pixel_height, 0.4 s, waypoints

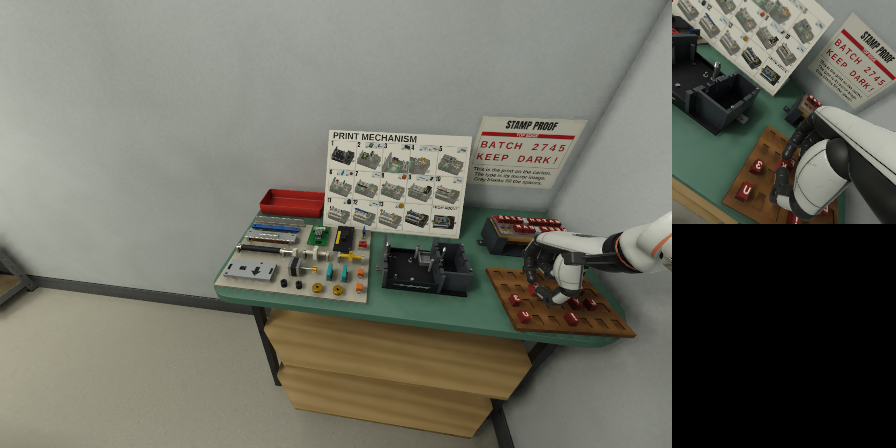R 447 480 396, 0 100 0, 7 0 100, 4, tips 25 48 155, 25 84 157, 9 61 96, -14 57 87, -30 57 78. Base. Camera 535, 0 60 80, 100 0 0

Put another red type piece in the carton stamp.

R536245123500503500496t501504498i501495498m500500495r500501495l500502495 B500500500
